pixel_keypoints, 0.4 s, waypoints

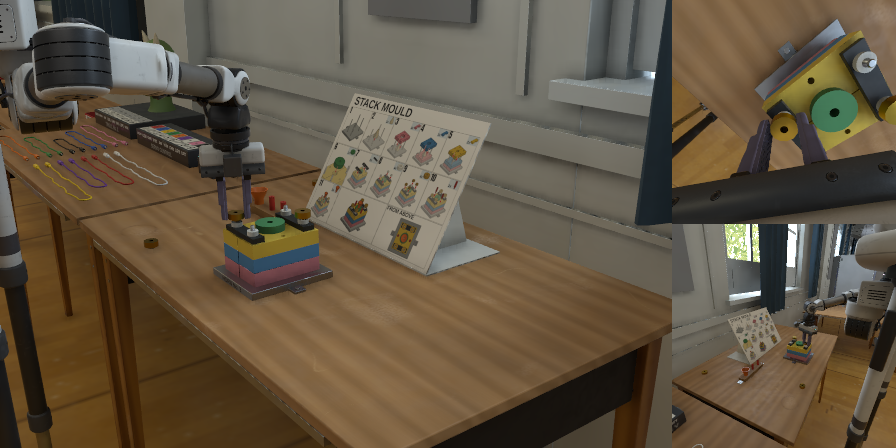R -180 -22 1381, 2 94 34, 99 -8 14, 29. Base. Camera 564, -2 -94 -33

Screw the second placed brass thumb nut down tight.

R396383500383481503418480496 B500500500
